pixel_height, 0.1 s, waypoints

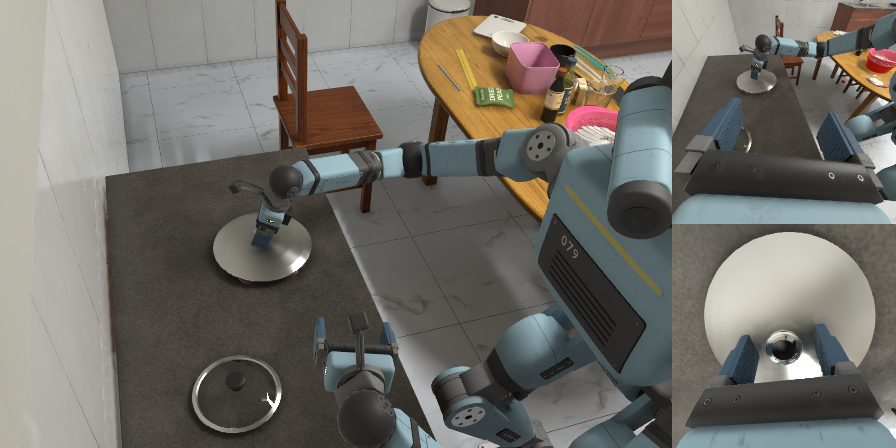R -142 1075 1126, -35 94 2, 6 0 100, 70. L 55 799 610, -7 21 97, 99 13 5, 94. Camera 1141, 2 68 73, 100 -4 0

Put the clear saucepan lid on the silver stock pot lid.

R261230066500500500500 L352333342
